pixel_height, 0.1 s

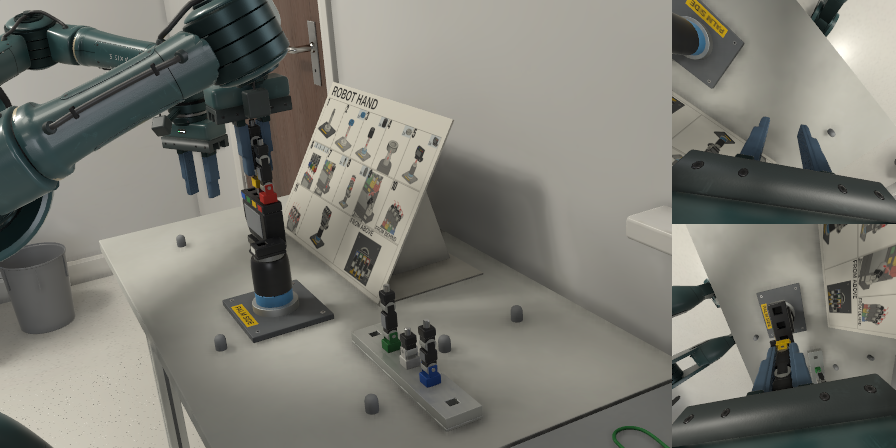R -145 324 1120, 1 100 0, 91 -1 42, 16. L -270 414 1317, 0 100 0, -82 0 58, 40. Base. Camera 567, -4 36 93, 99 10 0

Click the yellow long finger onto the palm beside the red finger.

R258173229500500500491 L202187153
